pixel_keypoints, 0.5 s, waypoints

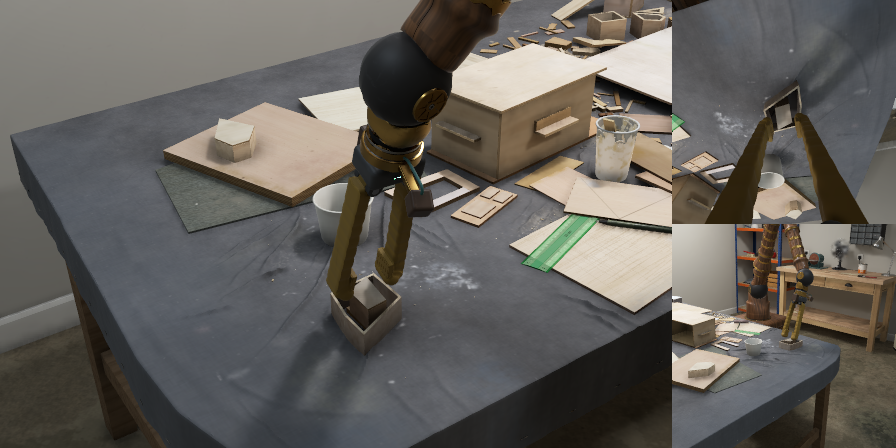R 38 64 1126, -10 66 74, -89 27 -37, 45. Camera 1470, -5 -86 -51

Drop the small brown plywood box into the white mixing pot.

R540491510540576505514589514
